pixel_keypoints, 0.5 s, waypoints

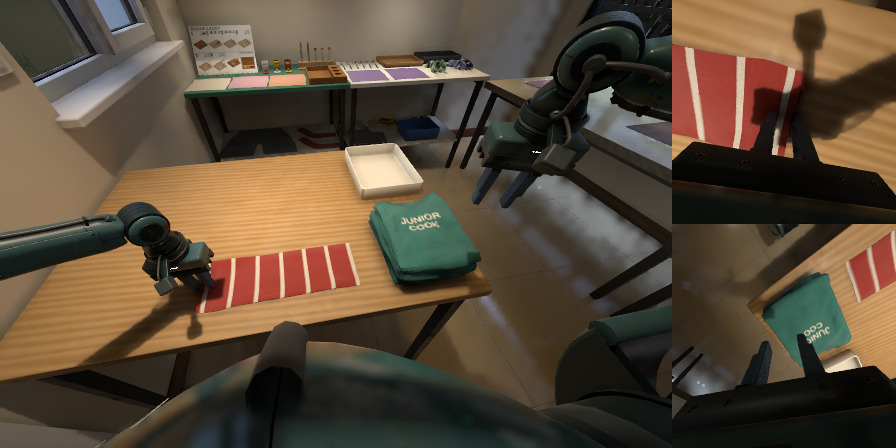R 267 -45 411, -1 63 78, -98 -15 11, 36. L -311 141 563, 8 68 73, -98 17 -5, 22. Base. Head -10 46. Camera 1317, 0 -69 -72

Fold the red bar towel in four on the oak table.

R700363501672463501637456501 L344544507366590506378587504 B500500500
